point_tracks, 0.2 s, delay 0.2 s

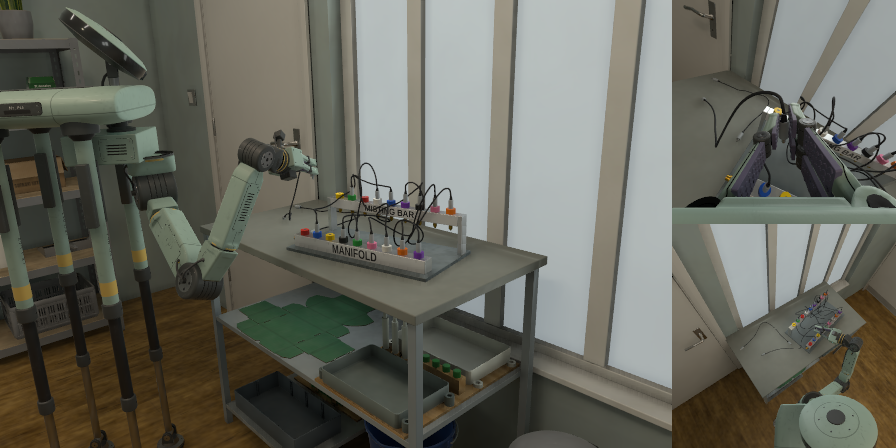R -76 -159 1546, 48 4 88, 86 -24 -46, 11. Base. Camera 1313, -4 -96 -27
0: (284.3, 161.0, 1.441)
1: (303.6, 168.3, 1.553)
2: (312.7, 165.2, 1.539)
base: (0.000, 0.000, 0.000)

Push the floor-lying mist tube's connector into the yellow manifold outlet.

0: (296.7, 214.1, 1.411)
1: (315.7, 203.4, 1.518)
2: (322.1, 203.6, 1.509)
